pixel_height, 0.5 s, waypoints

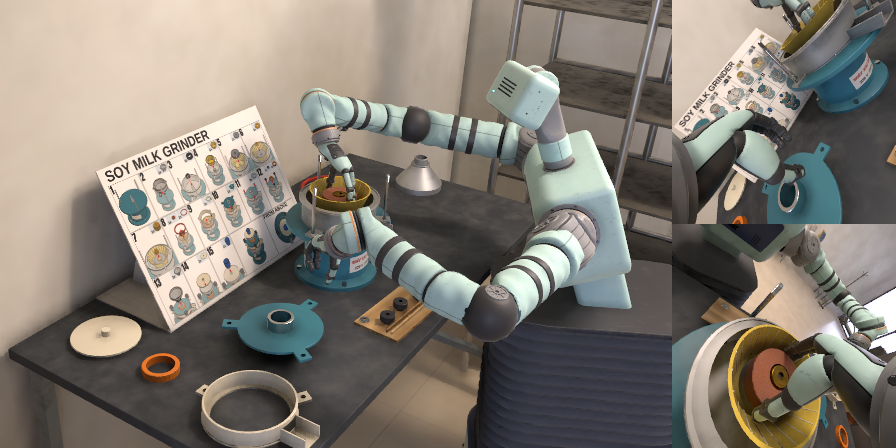R 45 775 1643, -2 100 -2, 54 0 -84, 80, tips 13 -5 104, 17 88 105, 3 87 105. L 10 829 1380, -10 99 14, 59 17 -79, 34, tips 13 -16 105, 20 -62 105, 6 -63 105. Base. Camera 978, 2 46 89, 100 -5 0

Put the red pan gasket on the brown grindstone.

R341167248499518500479t499515500i501500500m501482500 L320271149500500500499t501501500i500499500m500499500 B500500500
